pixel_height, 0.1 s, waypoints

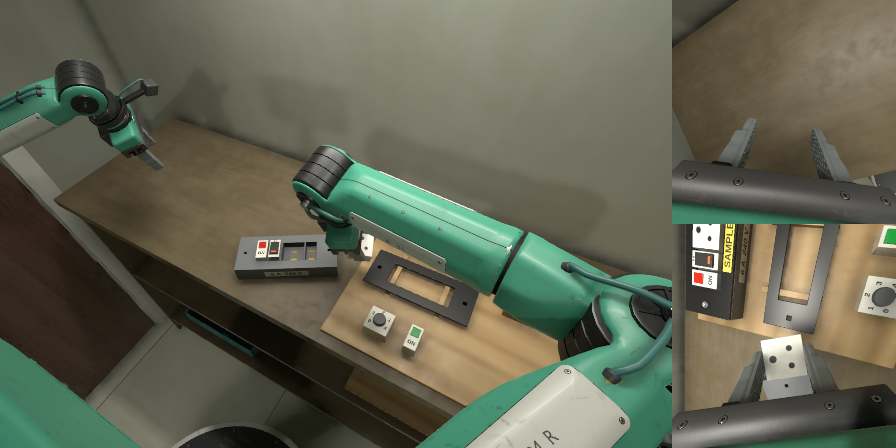R 22 527 408, 25 95 20, -14 24 -96, 44. L -440 489 653, 7 94 34, 43 28 -86, 61. Base. Camera 635, -3 76 65, 100 4 0

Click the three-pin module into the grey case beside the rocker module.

R311234103486490492490 L152152147500500500500 B500500500
